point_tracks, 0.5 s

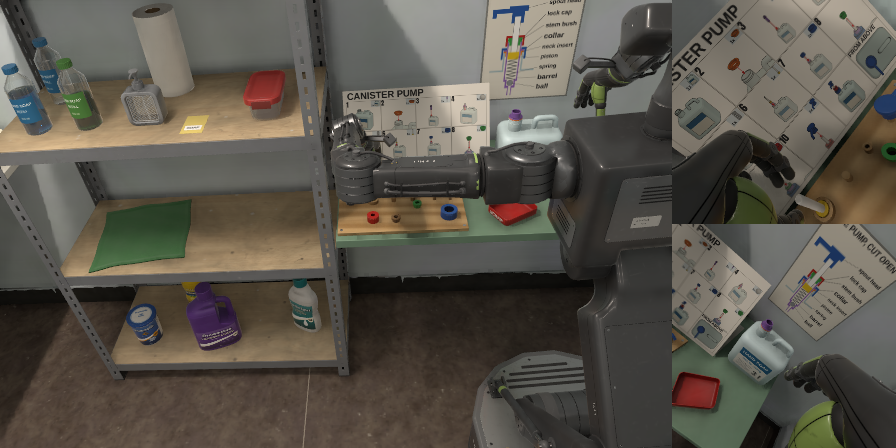R 569 -243 1233, 8 76 65, -4 -64 76, 96, tips 15 -12 123, 21 106 124, 4 106 125, -13 107 122, -28 104 102. L 99 -146 1533, 9 75 65, -37 63 -68, 30, tips 15 -24 124, 24 -69 125, 6 -69 125, -10 -40 66, -21 -39 59. Base. Camera 1742, -9 -76 -65
0: (600.9, 64.1, 1.156)
1: (599.2, 128.0, 1.189)
2: (578.9, 102.4, 1.277)
3: (0.015, -0.012, 0.123)
4: (0.021, 0.106, 0.124)
5: (0.004, 0.106, 0.125)
6: (-0.013, 0.107, 0.122)
7: (-0.028, 0.104, 0.102)
10: (368.2, 133.4, 1.455)
11: (367.5, 175.6, 1.516)
12: (373.4, 165.4, 1.550)
13: (0.015, -0.024, 0.124)
14: (0.024, -0.069, 0.125)
15: (0.006, -0.069, 0.125)
16: (-0.010, -0.040, 0.066)
17: (-0.021, -0.039, 0.059)
base: (0.000, 0.000, 0.000)

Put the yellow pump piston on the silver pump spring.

0: (601.0, 64.1, 1.156)
1: (599.2, 128.0, 1.189)
2: (578.9, 102.4, 1.277)
10: (369.1, 143.8, 1.476)
11: (368.9, 183.9, 1.541)
12: (373.5, 175.8, 1.568)
13: (0.015, -0.029, 0.124)
14: (0.024, -0.064, 0.125)
15: (0.006, -0.064, 0.125)
